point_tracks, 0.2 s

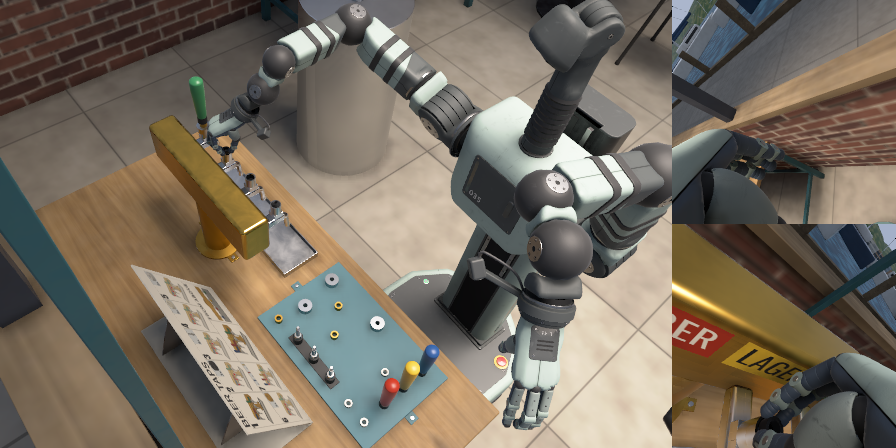R -264 -177 1313, -7 57 82, -99 4 -12, 9, tips 12 26 104, 20 46 105, 5 51 105, -8 35 49. L 226 209 724, -7 58 81, 8 -81 59, 81, tips 13 10 103, 18 -89 104, 3 -89 105, -11 -90 102. Base. Camera 1237, 7 -58 -81
0: (219.2, 111.7, 1.215)
1: (230.5, 148.5, 1.315)
2: (218.0, 148.8, 1.312)
3: (0.012, 0.026, 0.104)
4: (0.020, 0.046, 0.105)
5: (0.005, 0.051, 0.105)
6: (-0.008, 0.035, 0.049)
10: (541.3, 345.2, 0.627)
11: (503.1, 346.1, 0.754)
12: (511.0, 420.9, 0.695)
13: (0.013, 0.010, 0.103)
14: (0.018, -0.089, 0.104)
15: (0.003, -0.089, 0.105)
16: (-0.011, -0.090, 0.102)
base: (0.000, 0.000, 0.000)

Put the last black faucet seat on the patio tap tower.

0: (219.0, 112.2, 1.216)
1: (228.5, 149.0, 1.315)
2: (220.0, 149.3, 1.313)
3: (0.012, 0.028, 0.104)
4: (0.019, 0.045, 0.105)
5: (0.005, 0.049, 0.105)
10: (541.0, 345.4, 0.627)
11: (502.8, 346.2, 0.754)
12: (510.6, 421.0, 0.695)
